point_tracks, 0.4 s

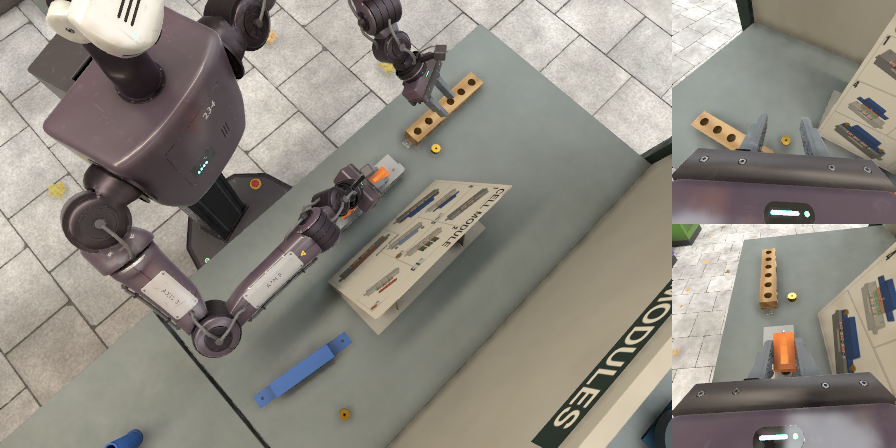R 108 -121 1091, 58 -37 73, 69 70 -19, 28. L 268 -295 1052, 71 44 55, -37 90 -24, 44. Base. Camera 1976, 0 -25 -97
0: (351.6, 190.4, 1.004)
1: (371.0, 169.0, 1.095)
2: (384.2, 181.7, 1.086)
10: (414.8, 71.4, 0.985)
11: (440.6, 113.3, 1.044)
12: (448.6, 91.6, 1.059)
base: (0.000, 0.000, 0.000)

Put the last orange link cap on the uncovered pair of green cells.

0: (351.1, 192.2, 1.023)
1: (374.0, 174.5, 1.112)
2: (379.5, 179.9, 1.108)
10: (414.7, 71.6, 0.985)
11: (440.5, 113.4, 1.044)
12: (448.5, 91.8, 1.059)
